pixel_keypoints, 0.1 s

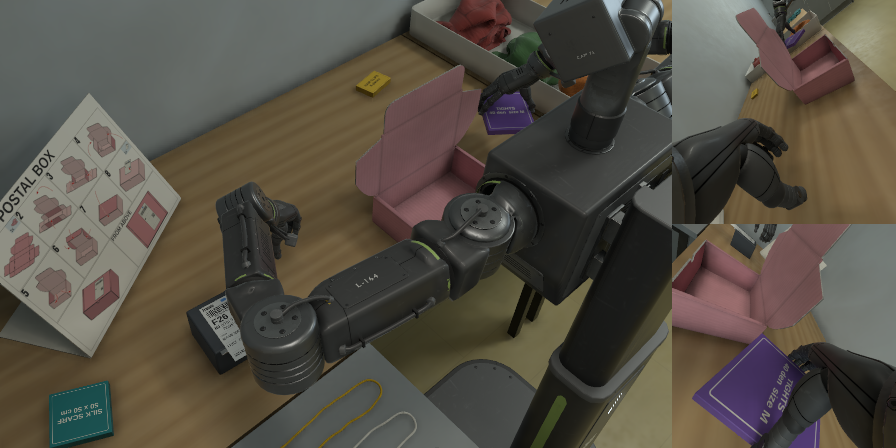R 392 -259 1539, -4 67 75, -100 2 -7, 81, tips 13 -19 98, 18 98 100, 3 98 101, -10 97 99, -24 88 86. L -93 33 1229, 0 67 74, -40 68 -61, 49, tips 13 -9 104, 17 -70 106, 4 -70 105, -10 -70 102, -23 -72 92. Base. Camera 1076, 1 -67 -74

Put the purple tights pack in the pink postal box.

R697289474704351480663360470t497510503i500493503m500493502r501491503l500500500 L445457500439547498458505501t500500500i500500500m500500500r500500500l499500500 B500500500
